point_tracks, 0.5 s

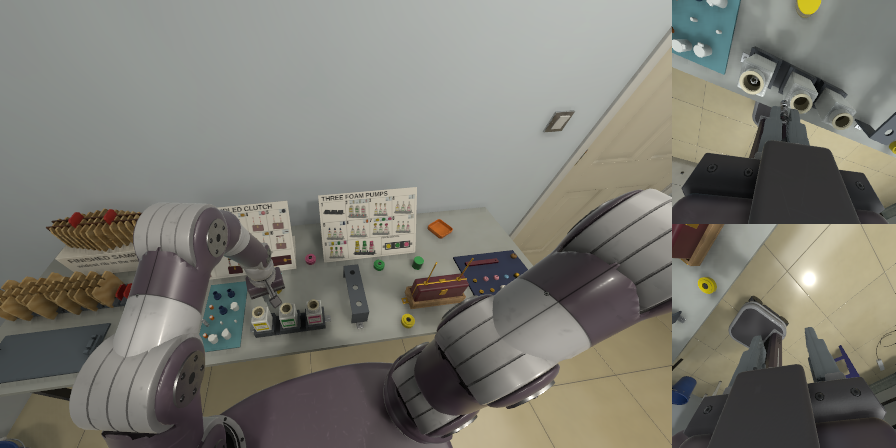R 436 272 582, 1 69 73, 90 32 -31, 53. L -198 232 758, 0 69 72, 93 -27 26, 11. Base. Camera 911, 0 -69 -72
0: (550.9, 316.9, 0.495)
1: (501.9, 330.7, 0.593)
2: (536.6, 344.9, 0.571)
10: (262.8, 277.3, 0.672)
11: (275.9, 296.3, 0.762)
12: (265.9, 299.7, 0.754)
base: (0.000, 0.000, 0.000)

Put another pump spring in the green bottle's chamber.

0: (550.9, 316.9, 0.495)
1: (501.9, 330.7, 0.593)
2: (536.5, 344.8, 0.571)
10: (275.0, 279.2, 0.678)
11: (286.4, 297.9, 0.768)
12: (277.3, 301.2, 0.761)
base: (0.000, 0.000, -0.001)
